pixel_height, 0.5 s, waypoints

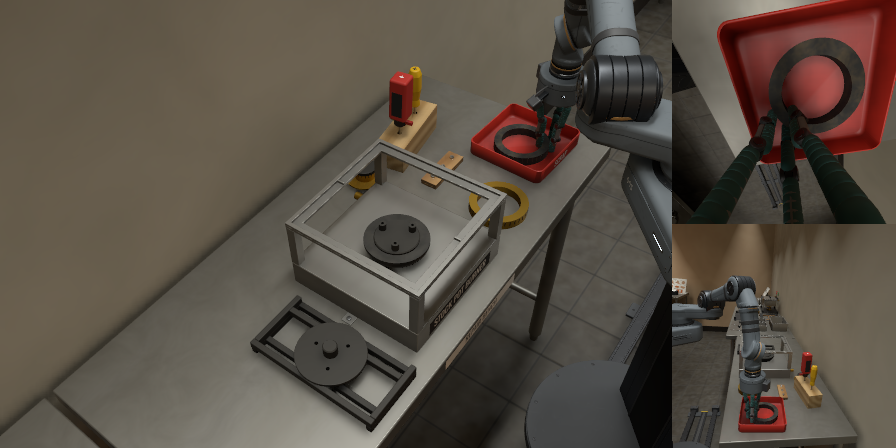R 428 1062 1260, -2 100 2, -99 -3 15, 20. Base. Camera 1087, -5 72 69, 100 7 0

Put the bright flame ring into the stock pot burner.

R546142023500500500520 B500500500
